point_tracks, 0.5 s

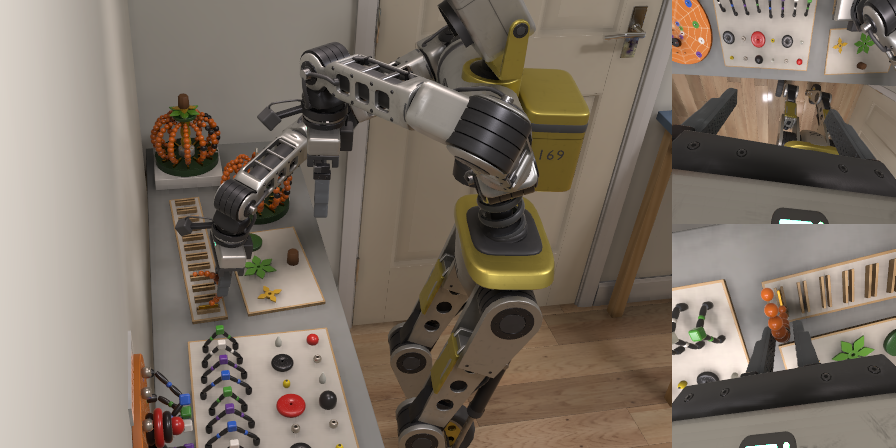R -222 117 1638, -20 76 61, -26 -65 72, 23. L -25 -58 1336, -5 80 60, -2 -60 80, 110. Base. Camera 1160, 5 -80 -60
0: (228.1, 236.5, 1.564)
1: (222.1, 291.2, 1.622)
2: (218.5, 275.6, 1.654)
10: (322.6, 120.0, 1.265)
11: (319.1, 164.1, 1.388)
12: (319.8, 210.6, 1.284)
base: (0.000, 0.000, 0.000)

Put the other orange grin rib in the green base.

0: (228.2, 233.4, 1.559)
1: (221.2, 284.2, 1.625)
2: (219.5, 276.9, 1.640)
